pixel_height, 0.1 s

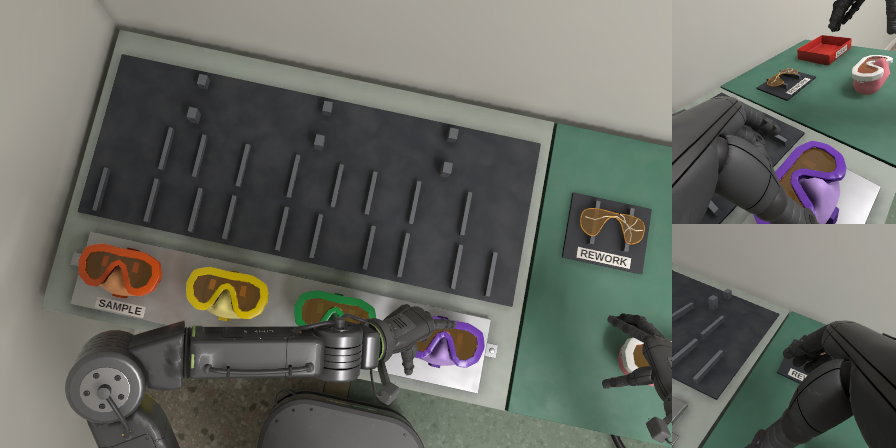R 431 955 -56, -45 89 8, 18 0 98, 81, tips 12 -9 104, 18 87 105, 3 88 106, -10 88 102, -23 85 88. L 162 996 -51, 42 83 -37, -69 3 -72, 61, tips 12 11 103, 13 -89 104, 5 -36 62, -8 -34 55, -18 -33 49. Base. Camera 1146, 1 99 14, 100 -1 0

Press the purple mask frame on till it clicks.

R612350190500500500500t500500500i500499500m500500500r500500500l500502499 L421352185500500500501t500500500i500499500m500500499r500500500l500500500 B500500500
